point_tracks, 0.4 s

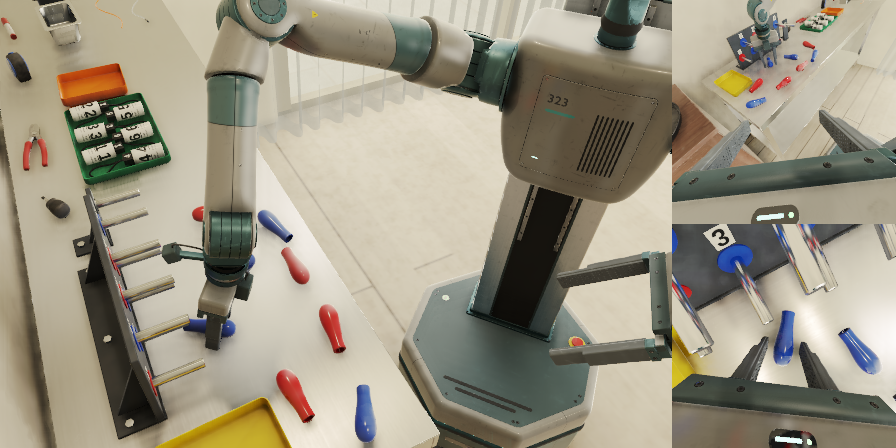R -210 185 1050, -21 66 72, 16 -71 69, 58. L 322 129 824, -75 25 61, 33 -67 67, 128. Camera 1748, 0 -70 -72
0: (222.2, 287.3, 0.964)
1: (211.0, 344.6, 1.023)
2: (223.9, 308.7, 1.077)
10: (656.8, 300.9, 0.751)
11: (567.1, 276.5, 0.874)
12: (560.2, 358.2, 0.775)

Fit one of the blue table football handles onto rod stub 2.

0: (222.1, 287.4, 0.964)
1: (215.9, 331.0, 1.044)
2: (219.3, 321.6, 1.058)
10: (656.6, 301.0, 0.751)
11: (566.9, 276.6, 0.874)
12: (560.1, 358.2, 0.775)
